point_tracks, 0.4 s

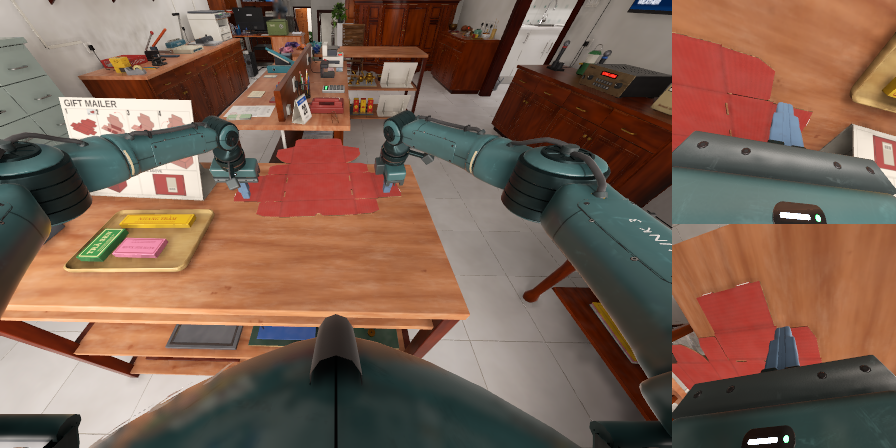R 156 -110 687, 4 51 86, 5 86 -51, 0. L -271 -92 677, -6 53 85, -100 1 -8, 0. Base. Head 0 46. Camera 483, 0 -70 -71
0: (392.5, 157.1, 0.584)
1: (385.1, 184.5, 0.692)
2: (386.2, 189.5, 0.682)
10: (232.2, 162.5, 0.575)
11: (241.8, 192.7, 0.676)
12: (248.6, 192.7, 0.677)
base: (0.000, 0.000, 0.000)
head: (0.000, 0.795)

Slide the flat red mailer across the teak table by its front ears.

0: (389.0, 175.5, 0.625)
1: (382.4, 198.6, 0.733)
2: (383.4, 203.6, 0.723)
10: (239.4, 179.7, 0.616)
11: (247.3, 205.7, 0.716)
12: (253.8, 205.7, 0.718)
head: (0.000, 0.794)
